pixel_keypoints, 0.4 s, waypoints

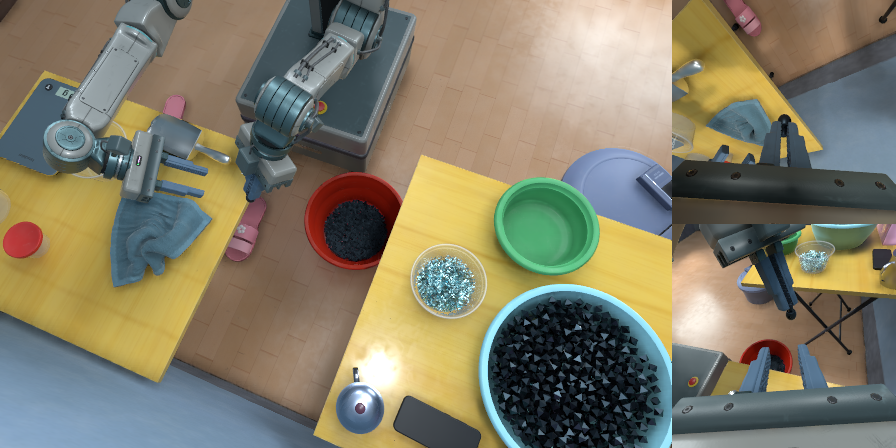R -250 -77 828, 85 22 49, -8 95 -29, 32. L -151 -62 823, -36 52 77, 54 79 -28, 7. Camera 919, -3 -31 -95

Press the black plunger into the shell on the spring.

R300414492371418497368458496 L409376484393441491390425489
